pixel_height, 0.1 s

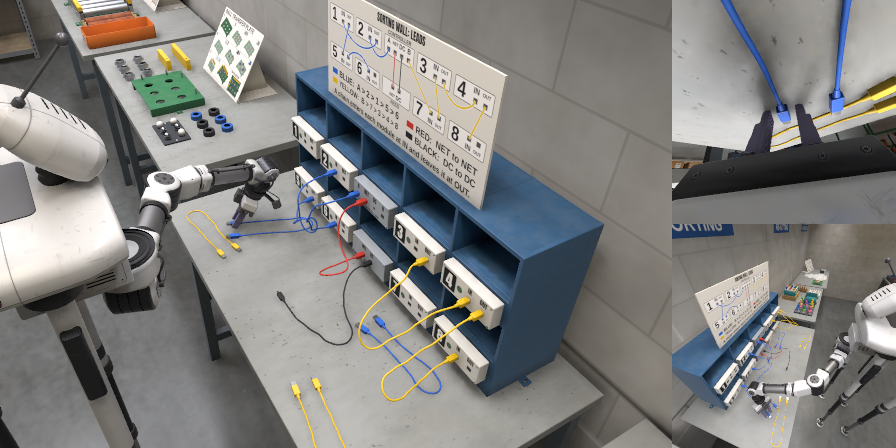R -325 1158 1480, -51 86 -4, 8 0 -100, 32. Base. Camera 1173, 0 62 78, 100 0 0

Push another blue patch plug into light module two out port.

R235221012500499500468 B500500500
